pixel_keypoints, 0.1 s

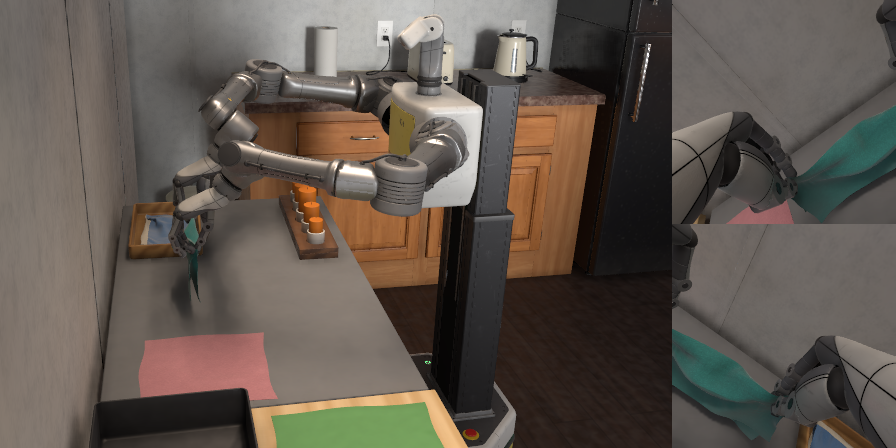R -348 -21 1840, -9 93 36, -97 0 -24, 0, tips 18 47 135, 26 58 136, 5 52 135, -11 51 131. L -311 51 1666, -10 93 36, 97 2 24, 0, tips 17 -43 134, 24 -57 133, 5 -53 130, -11 -73 132. Base. Camera 853, 3 -93 -38

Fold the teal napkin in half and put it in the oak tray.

R355404513357474512350474512t506540477i494475488m501489494r500500500 L358443515361520514351519514t501496499i500506498m500501499r500500500 B500500500
